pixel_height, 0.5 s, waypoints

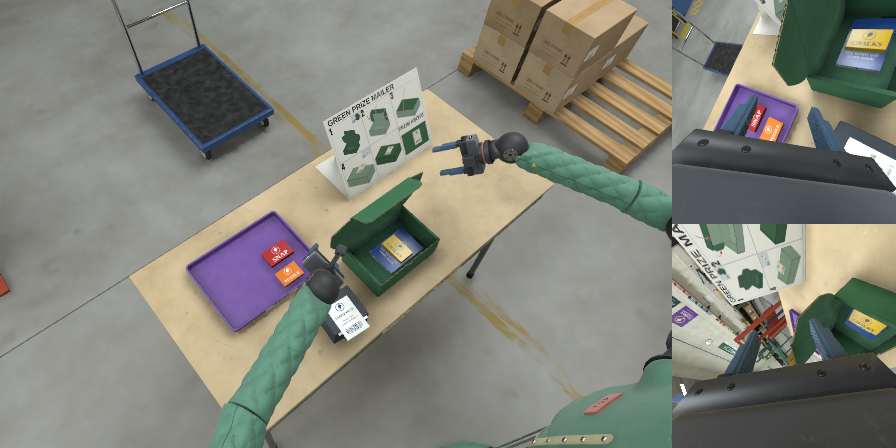R 354 1132 960, -83 52 18, 40 80 -44, 70. L 9 1202 660, 4 65 76, 70 52 -48, 71. Base. Camera 1393, 3 84 54, 100 -3 0

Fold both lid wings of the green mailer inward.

R425155234493510486500 L312239219501509537500 B500500500
